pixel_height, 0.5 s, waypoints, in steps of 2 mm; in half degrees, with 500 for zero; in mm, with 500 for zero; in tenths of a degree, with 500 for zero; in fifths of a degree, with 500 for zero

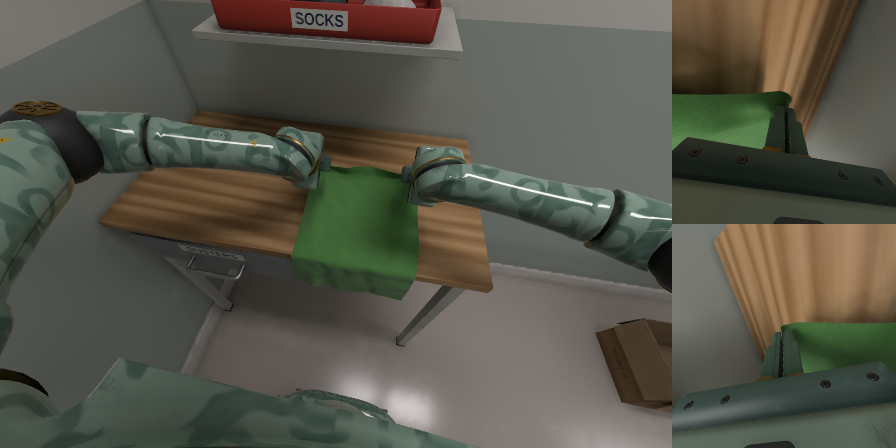R 189 423 437, 14 69 71, -13 72 -68, 2. L -43 424 484, 14 70 70, 14 -72 68, 2. Base. Head 11 54. Camera 1301, 0 81 58, 100 0 0

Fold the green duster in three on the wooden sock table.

R415164437507500499501 L322152436507500498502 B500500500
